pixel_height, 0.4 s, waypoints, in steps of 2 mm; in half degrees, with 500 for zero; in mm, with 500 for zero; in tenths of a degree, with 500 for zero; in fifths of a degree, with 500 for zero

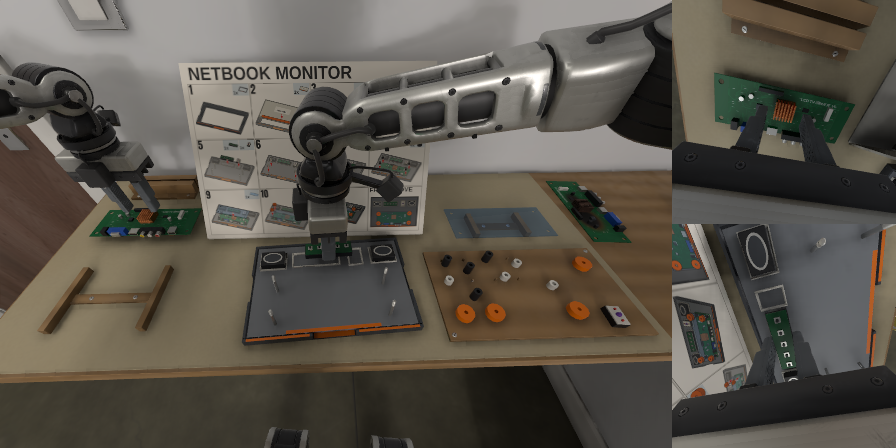R -13 345 273, 0 100 0, 8 0 -100, 23. L -377 348 375, 0 100 0, 100 0 3, 41. Base. Head 4 47. Camera 1255, 0 73 68, 100 0 0

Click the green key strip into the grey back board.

R313248449500499501490 L139204453 B500500500
